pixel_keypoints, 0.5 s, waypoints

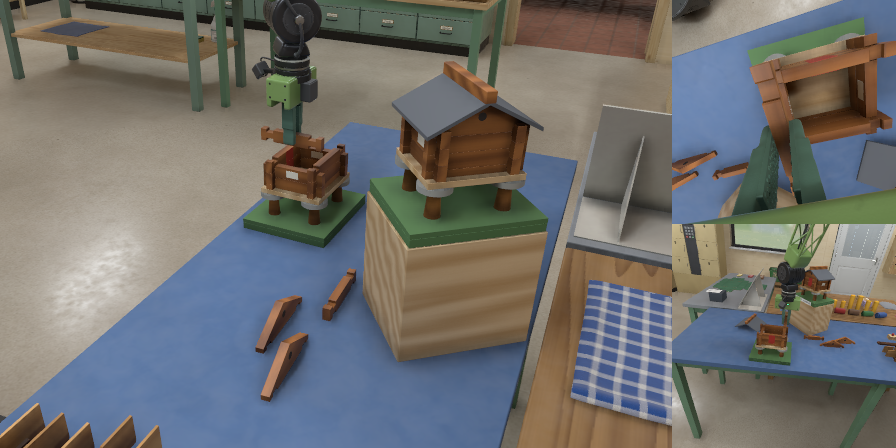R -83 -153 1276, -3 87 49, 41 -44 80, 13. Base. Camera 676, 2 -87 -49

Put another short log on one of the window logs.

R457297505454390509459385500 B500500500
